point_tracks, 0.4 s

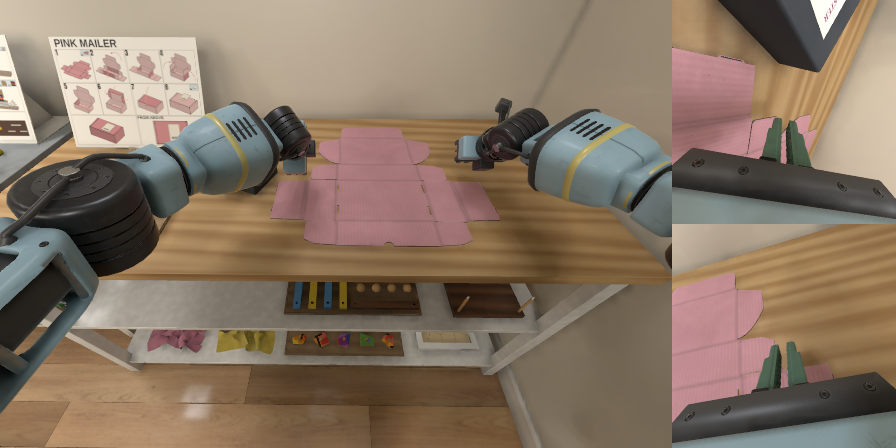R 329 -169 702, 0 -3 100, 100 2 0, 10. L -91 -171 703, 0 -3 100, 0 -100 -3, 8. Base. Head 0 47. Camera 468, 0 -68 -73
0: (488.8, 145.8, 0.582)
1: (456.8, 157.3, 0.702)
2: (468.3, 157.5, 0.702)
10: (292.7, 144.9, 0.583)
11: (299.9, 151.5, 0.703)
12: (299.9, 162.5, 0.704)
base: (0.000, 0.000, 0.000)
head: (-0.001, 0.821)

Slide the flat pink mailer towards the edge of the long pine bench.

0: (484.8, 154.4, 0.602)
1: (456.1, 164.1, 0.722)
2: (463.8, 164.2, 0.722)
10: (292.9, 153.0, 0.602)
11: (299.9, 159.3, 0.722)
12: (299.9, 167.0, 0.722)
head: (-0.002, 0.819)
